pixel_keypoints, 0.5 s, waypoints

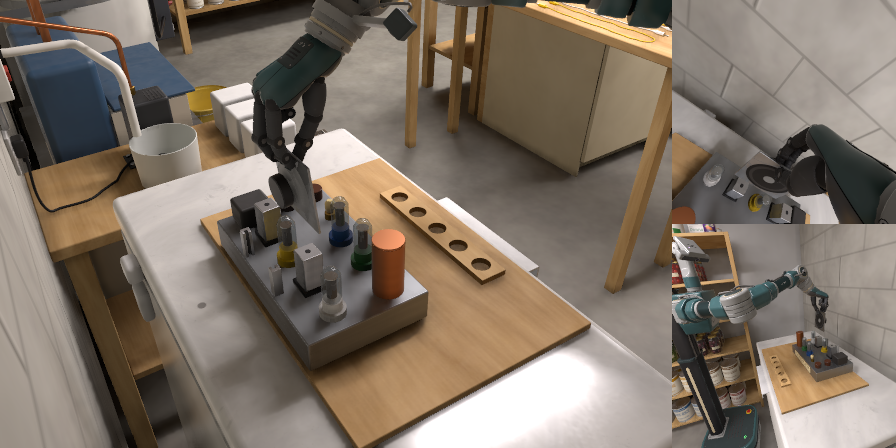R -52 -85 758, -1 82 57, -87 28 -41, 0, tips 15 43 123, 24 56 125, 7 57 125, -10 42 56, -22 42 51. Base. Camera 652, -4 -80 -60

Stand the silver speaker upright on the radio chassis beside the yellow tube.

R426305575424436557410439556t503520491i498490496m498490496r500500500l500500500 B500500500
